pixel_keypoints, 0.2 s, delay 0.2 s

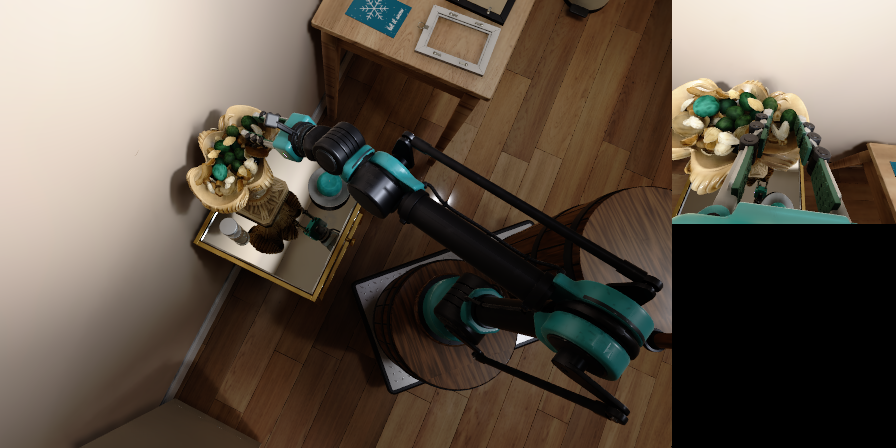R -175 -211 968, -71 -29 64, 51 -84 18, 34. Camera 1294, 0 -20 -98

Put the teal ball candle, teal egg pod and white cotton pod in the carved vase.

R460358439414362443430327445
